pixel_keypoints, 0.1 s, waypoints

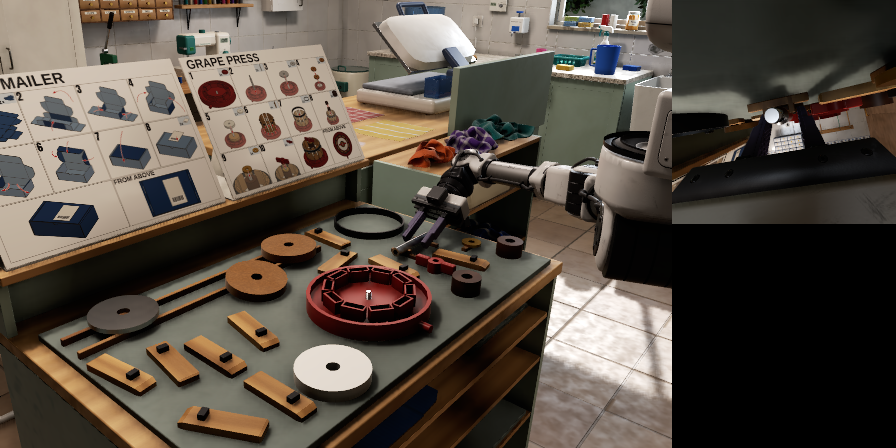R 168 30 1262, -58 70 -42, 75 26 -60, 36. Base. Camera 1412, 2 -93 -37

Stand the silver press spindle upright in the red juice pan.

R608464500575521492583525509 B500500500
